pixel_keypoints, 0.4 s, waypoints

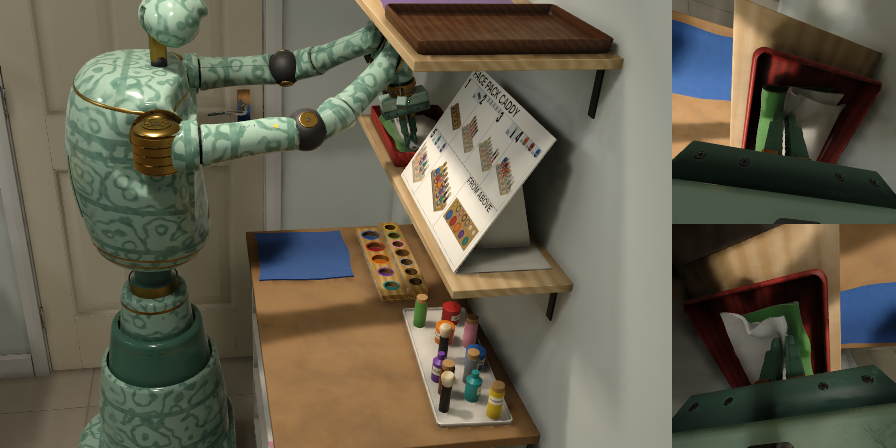R 181 -208 1879, 21 83 52, -96 27 -4, 6. L 150 -292 2017, 21 83 51, 96 -27 3, 5. Base. Camera 1896, 4 -88 -48

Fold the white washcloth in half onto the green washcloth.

R564305500579369500566375500 L548268500562329500549334500 B500500500
